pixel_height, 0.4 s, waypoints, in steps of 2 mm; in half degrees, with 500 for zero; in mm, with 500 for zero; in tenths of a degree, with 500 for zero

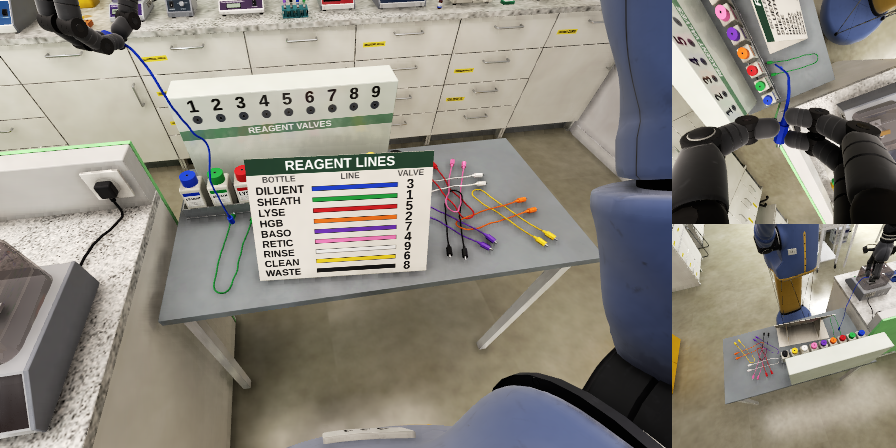R -335 197 524, -2 100 7, -33 6 -94, 5, tips 0 -16 158, 15 10 160, -15 11 160. Base. Camera 1508, 0 77 64, 100 0 0

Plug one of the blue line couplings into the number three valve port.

R099043659511545490495t500511493i500491495m500490495 B500500500
